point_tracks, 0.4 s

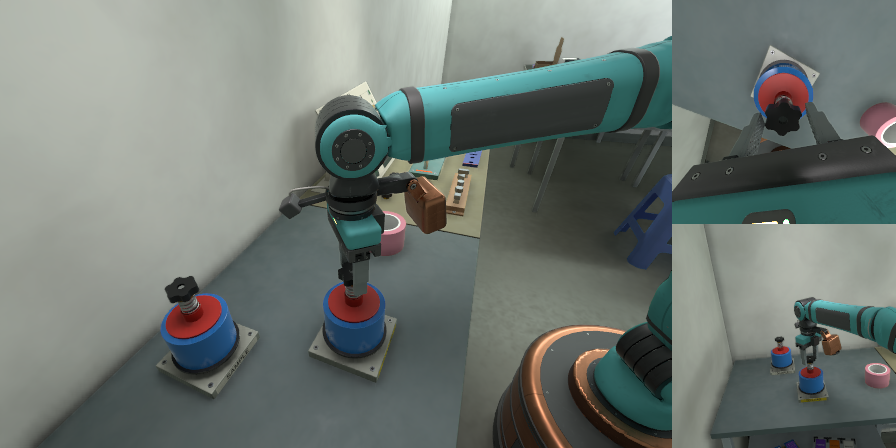R 28 79 505, 5 82 56, -27 -53 80, 58. Camera 527, -5 -82 -56
0: (350.5, 208.6, 0.438)
1: (360.2, 288.6, 0.474)
2: (344.8, 256.6, 0.537)

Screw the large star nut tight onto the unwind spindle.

0: (350.4, 209.2, 0.437)
1: (375.5, 277.8, 0.492)
2: (329.8, 266.6, 0.519)
